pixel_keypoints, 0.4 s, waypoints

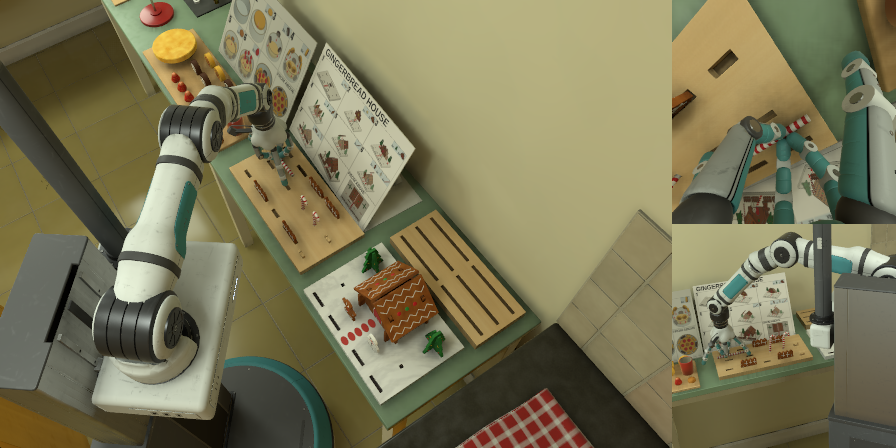R -168 -199 1675, 13 46 88, 83 -54 16, 6, tips 0 -10 144, 96 -31 142, 7 9 144, -7 9 144, -95 -31 141. Base. Camera 1370, -6 -50 -86

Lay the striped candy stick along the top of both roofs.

R419366494427406495431401494t500500500i500500500m499500500r501500500l499500500 B500500500
